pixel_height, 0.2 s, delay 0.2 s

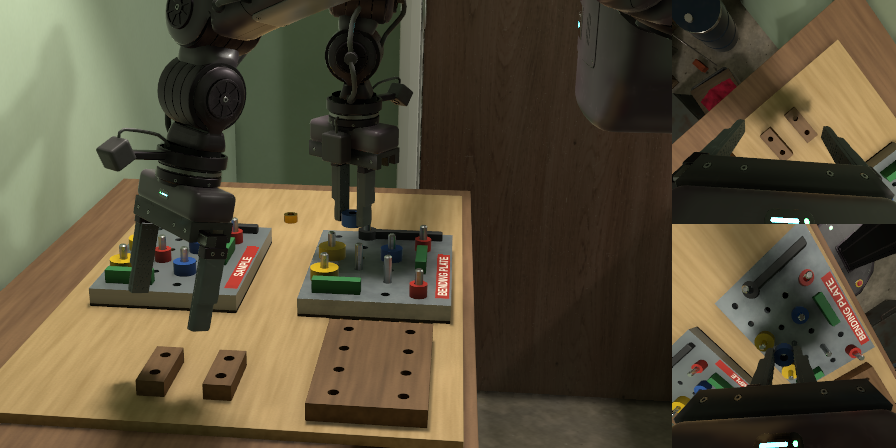R 23 418 1248, 0 100 0, 77 0 -64, 26. L -166 404 936, -18 97 -15, -62 0 79, 110. Base. Camera 523, 0 33 94, 100 0 0

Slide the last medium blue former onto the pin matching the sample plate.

R386232101501494500474 L168298120 B500500500
